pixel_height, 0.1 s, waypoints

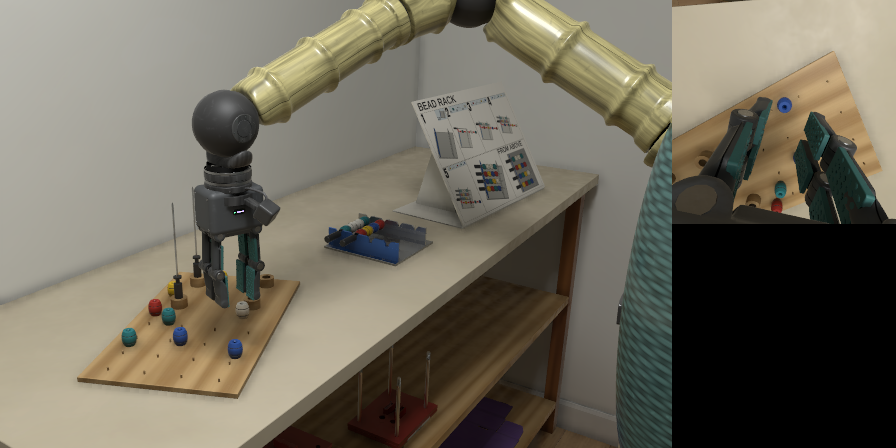R -142 422 945, 0 100 0, -82 0 -57, 35. Base. Camera 541, 0 33 94, 100 -1 0

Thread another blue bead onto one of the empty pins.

R233314075 B500500500
